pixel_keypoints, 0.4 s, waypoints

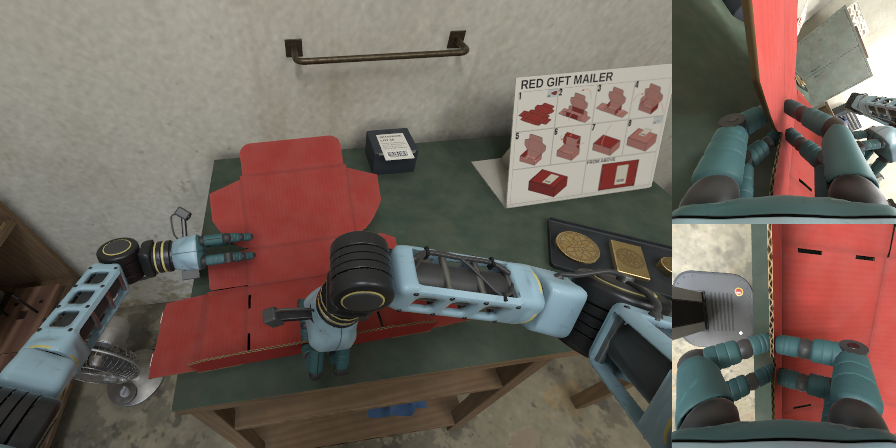R -33 183 516, -27 60 75, -19 -80 57, 0, tips 19 -14 108, 19 -1 104, -19 -1 103, -19 -14 109. L -177 45 658, 96 -11 25, 23 -12 -96, 0, tips 19 5 130, 19 -7 132, -19 -6 130, -19 7 131. Base. Camera 593, 0 -67 -75

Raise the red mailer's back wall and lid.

R491635593474679586472661583t500505497i500493492m500493492r500509495 L344552497409540488409533486t500482490i500532479m500527482r500471482 B500500500
